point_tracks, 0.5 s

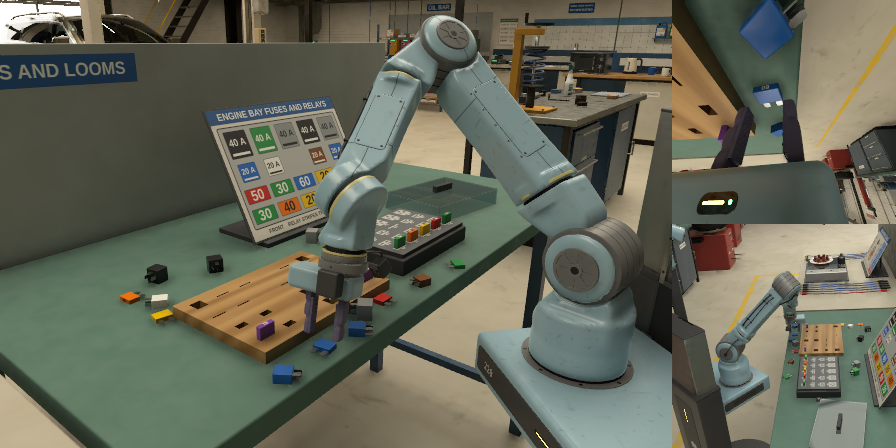R -1 153 766, -12 98 15, 87 17 -47, 36. Base. Camera 429, 0 -95 -33
0: (343.9, 248.3, 0.748)
1: (317.2, 325.0, 0.779)
2: (351.3, 335.4, 0.753)
base: (0.000, 0.000, 0.000)

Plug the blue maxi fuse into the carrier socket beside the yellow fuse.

0: (343.2, 261.9, 0.753)
1: (316.9, 337.3, 0.785)
2: (350.5, 348.2, 0.758)
